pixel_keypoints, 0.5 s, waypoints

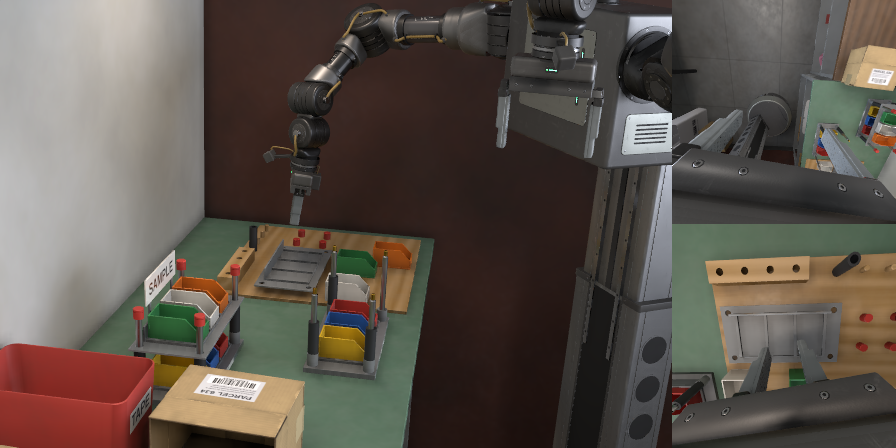R -98 -18 2159, -18 93 31, -4 -33 94, 38. L 294 -114 1272, -4 94 33, -95 -14 29, 110. Base. Camera 840, 4 -94 -33

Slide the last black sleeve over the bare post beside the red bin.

R423418563416491563419481561 L716251499 B500500500
